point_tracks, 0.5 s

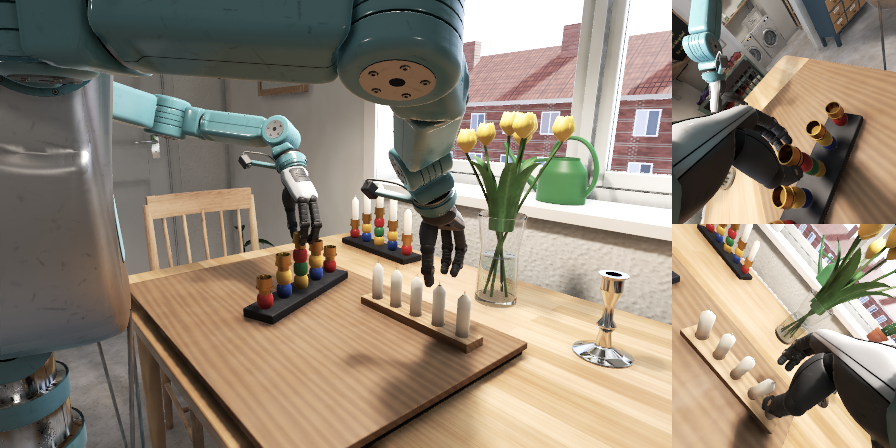R 174 81 727, 0 97 23, 67 -17 72, 52, tips 15 13 124, 24 80 125, 6 80 125. L -72 23 880, 0 97 23, -55 -20 82, 34, tips 15 -22 124, 24 -71 125, 6 -72 125. Base. Camera 374, 0 -97 -23
0: (443.1, 201.0, 0.700)
1: (427.7, 277.3, 0.701)
2: (449.1, 266.5, 0.753)
3: (0.015, 0.013, 0.124)
4: (0.024, 0.080, 0.125)
5: (0.006, 0.080, 0.125)
10: (298.1, 175.3, 0.851)
11: (293.1, 231.6, 0.902)
12: (306.0, 237.5, 0.857)
13: (0.015, -0.022, 0.124)
14: (0.024, -0.071, 0.125)
15: (0.006, -0.072, 0.125)
base: (0.000, 0.000, 0.000)

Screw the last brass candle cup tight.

0: (443.1, 201.2, 0.700)
1: (427.8, 277.5, 0.701)
2: (449.2, 266.7, 0.753)
5: (0.006, 0.081, 0.125)
10: (298.0, 175.1, 0.851)
11: (286.1, 233.7, 0.884)
12: (312.2, 235.1, 0.874)
